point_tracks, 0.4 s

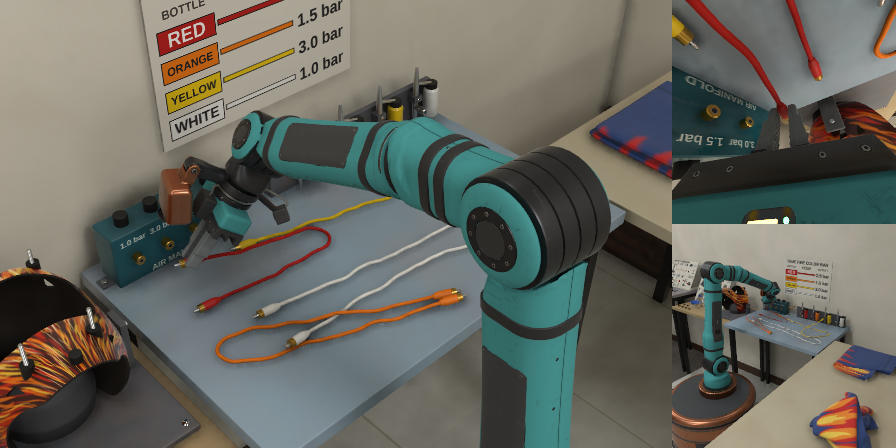R -226 52 1426, -55 76 35, 34 58 -74, 13. Camera 992, -1 -78 -62
0: (230.1, 197.1, 1.384)
1: (189.3, 249.5, 1.438)
2: (193.9, 262.2, 1.414)

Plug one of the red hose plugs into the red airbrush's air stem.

0: (275.8, 186.4, 1.390)
1: (233.5, 237.1, 1.446)
2: (235.1, 245.0, 1.431)
